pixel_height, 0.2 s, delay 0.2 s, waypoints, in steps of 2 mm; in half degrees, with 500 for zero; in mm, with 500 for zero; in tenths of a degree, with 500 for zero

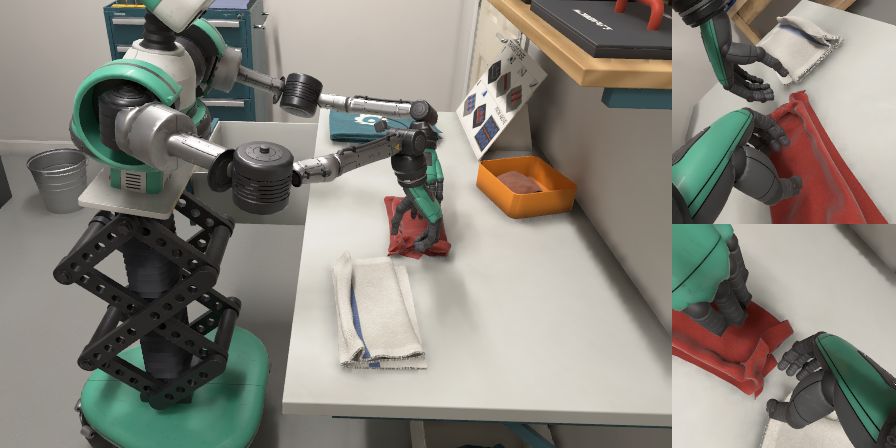R 166 660 1068, -38 92 5, 92 38 -11, 40, tips 15 19 124, 21 74 126, 4 74 126, -12 75 122, -28 77 109. L 200 671 1208, 1 100 -3, 2 3 100, 42, tips 15 -18 124, 21 -75 125, 4 -75 126, -12 -76 122, -27 -78 109. Base. Camera 1520, 1 51 86, 100 -2 0

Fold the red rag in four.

R405249410500499500501t500500500i500499500m500500500r500500500l500499500 L414220407500500500501t500500500i500500500m500500500r500500500l500500500 B501500500
